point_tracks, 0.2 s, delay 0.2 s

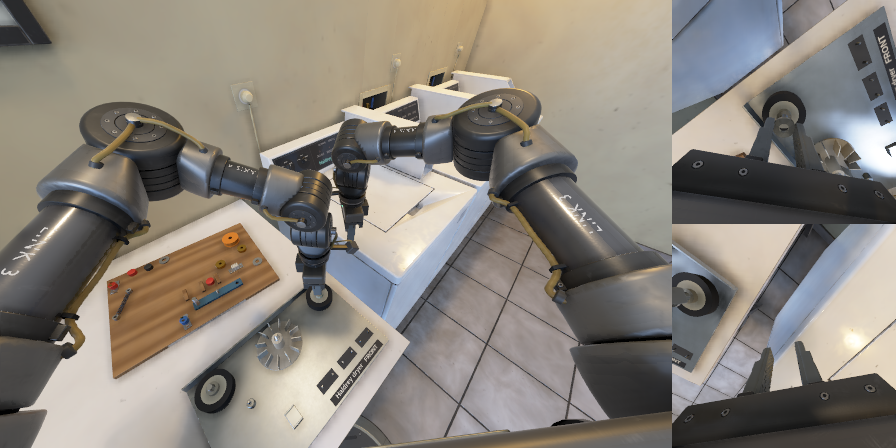R 41 26 673, 0 72 69, -10 -69 72, 31. L -47 159 587, 0 72 69, -2 69 -72, 27. Base. Camera 613, 0 -72 -69
0: (350.6, 200.1, 0.589)
1: (349.8, 237.9, 0.655)
2: (347.4, 225.8, 0.691)
10: (314.3, 255.4, 0.504)
11: (316.4, 292.0, 0.570)
12: (317.9, 275.9, 0.604)
base: (0.000, 0.000, 0.000)

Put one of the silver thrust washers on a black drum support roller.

0: (350.6, 200.1, 0.589)
1: (349.8, 238.0, 0.654)
2: (347.4, 225.8, 0.691)
10: (315.0, 260.9, 0.518)
11: (317.1, 294.8, 0.587)
12: (318.3, 280.9, 0.617)
